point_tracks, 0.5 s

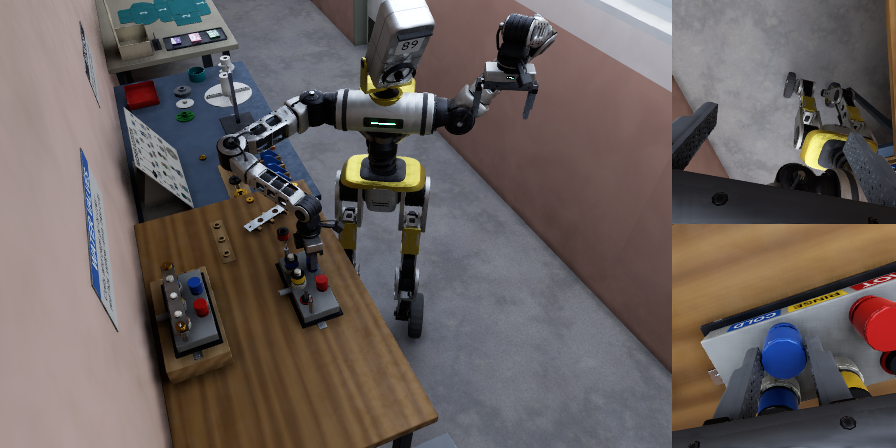R -72 108 1559, 2 72 70, 29 66 -69, 37. L 408 -277 1297, 2 72 70, -99 -8 11, 110. Base. Camera 2097, -3 -72 -70
0: (308.4, 230.8, 1.475)
1: (308.3, 252.6, 1.579)
2: (313.3, 266.3, 1.539)
10: (509.7, 66.2, 1.213)
11: (472.9, 109.6, 1.304)
12: (526.7, 112.4, 1.289)
base: (0.000, 0.000, 0.000)

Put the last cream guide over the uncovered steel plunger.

0: (308.2, 228.4, 1.469)
1: (307.9, 249.6, 1.574)
2: (313.3, 264.9, 1.530)
10: (509.7, 66.1, 1.213)
11: (472.8, 109.6, 1.304)
12: (526.7, 112.3, 1.289)
